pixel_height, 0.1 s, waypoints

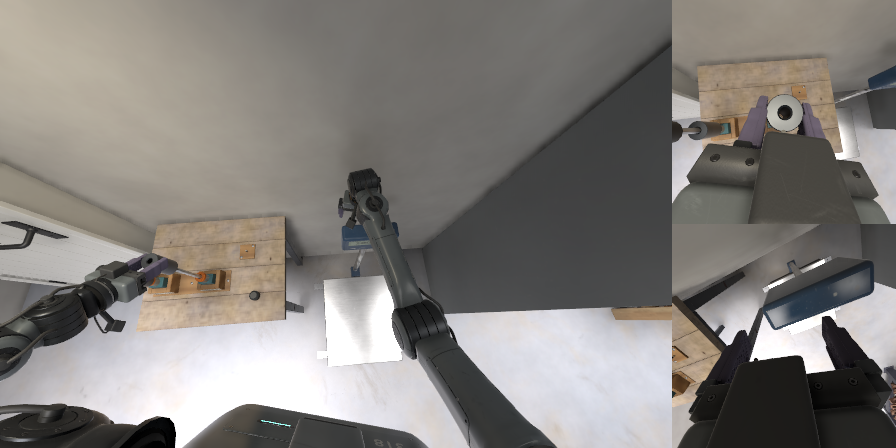R 71 763 330, 0 100 0, 99 0 -15, 94. L -471 620 135, 13 74 65, 98 0 -20, 41. Base. Camera 966, 0 93 36, 100 0 0

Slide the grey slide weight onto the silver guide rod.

R356214204 L154262341500499500460 B500500500
